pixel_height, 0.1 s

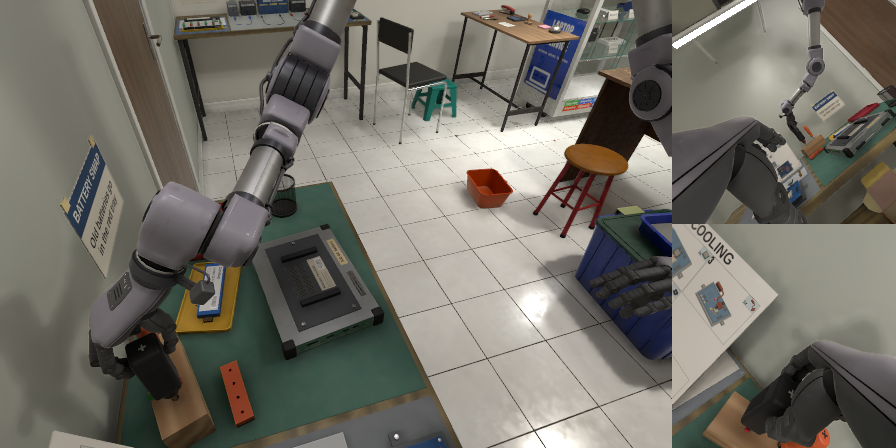R -266 484 268, 0 100 0, -84 0 -55, 40, tips 15 18 125, 23 73 126, 5 73 125, -11 40 66, -27 38 60. L 458 496 374, -68 73 -8, 73 68 9, 96, tips 15 12 123, 26 -105 124, 5 -106 125, -16 -106 122, -40 -102 103. Base. Camera 688, 0 66 75, 100 0 0

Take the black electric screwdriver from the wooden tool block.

R146356204500500500484t501516497i499493498m500494498r500500498l500500500 L615299192t500500500i500500500m500500500
